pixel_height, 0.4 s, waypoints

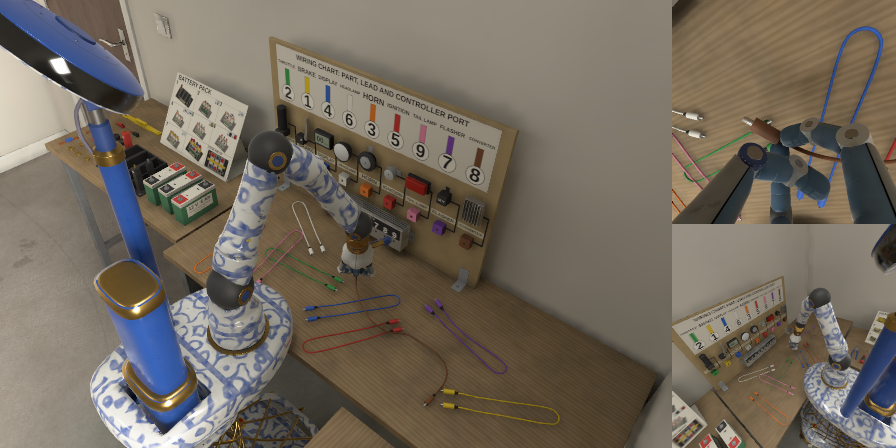R 70 1142 1089, 3 96 29, -14 29 -95, 14, tips 0 29 102, 8 0 133, -8 0 133. Base. Camera 1236, 0 66 75, 100 -1 0

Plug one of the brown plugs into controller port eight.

R365252069496554500486t500500500i488499492m513499491 B500500500
